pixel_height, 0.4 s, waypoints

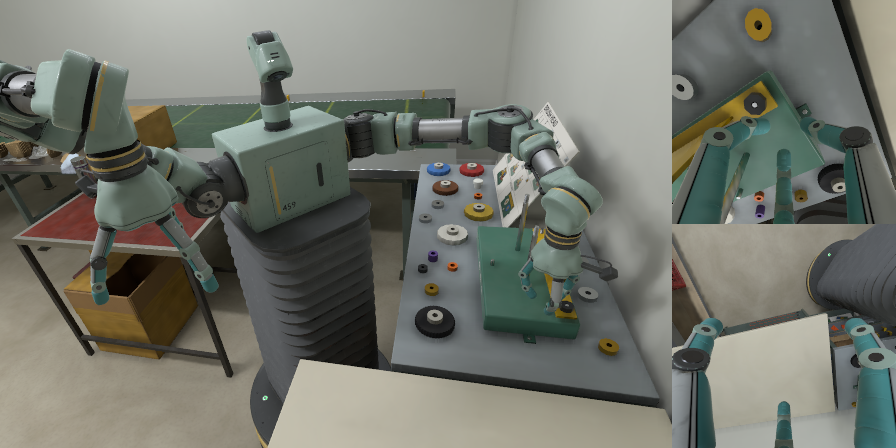R -270 332 437, 0 100 0, 84 0 55, 142, tips 0 -82 147, 71 41 147, -71 41 147. L 385 639 634, 0 100 0, -26 0 -97, 40, tips 0 30 147, 23 -13 147, -25 -14 147. Base. Camera 736, -5 54 84, 100 10 0

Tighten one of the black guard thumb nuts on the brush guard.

R163268404 L567290113505442493495t500496499i499500500m502501500 B500500500
